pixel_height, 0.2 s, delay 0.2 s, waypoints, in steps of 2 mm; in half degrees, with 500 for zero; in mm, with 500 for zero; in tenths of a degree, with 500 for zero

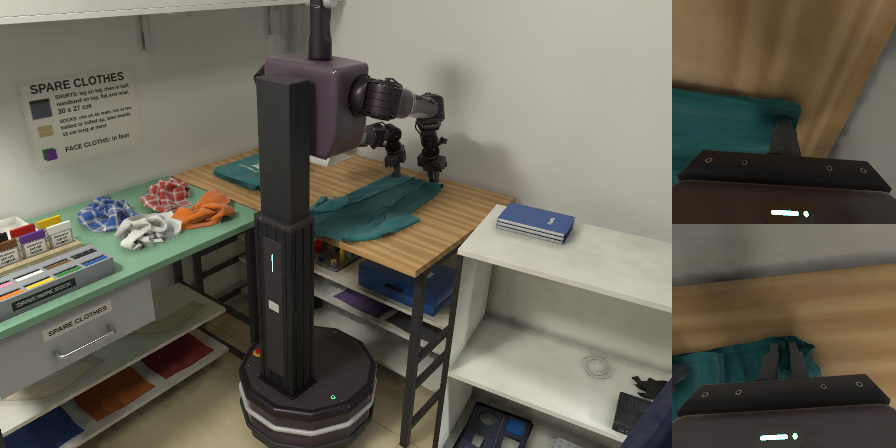R 422 831 2161, 22 94 26, 77 0 -64, 15. L 282 842 2251, 22 94 26, 46 -33 82, 0. Base. Camera 1661, 1 43 90, 100 -2 0

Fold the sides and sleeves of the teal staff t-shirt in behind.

R433179415500500500502 L397174409500500500501 B501500500
